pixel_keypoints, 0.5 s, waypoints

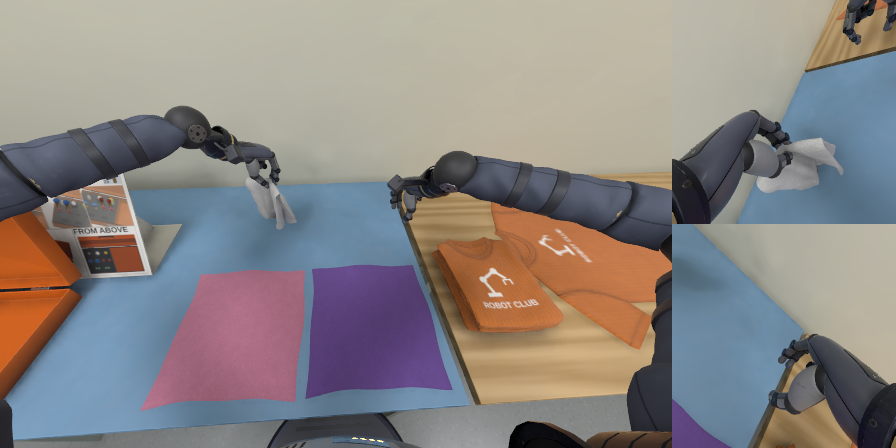R 179 -33 614, -1 68 73, -19 -72 67, 44, tips 15 17 124, 24 77 125, 6 77 125, -10 40 66, -22 39 59. L -181 -110 601, 5 63 78, -64 61 -46, 0, tips 15 -43 122, 23 -57 124, 6 -56 124, -10 -43 56, -22 -42 51. Base. Head -3 46. Camera 531, 0 -70 -72

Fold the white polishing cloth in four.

R575425500569494495558467504t500501500i500500500m500501500r500500500l500500500 L394376512410438517415430519t501492497i499504498m500504498r500500501l500500500 B500500500
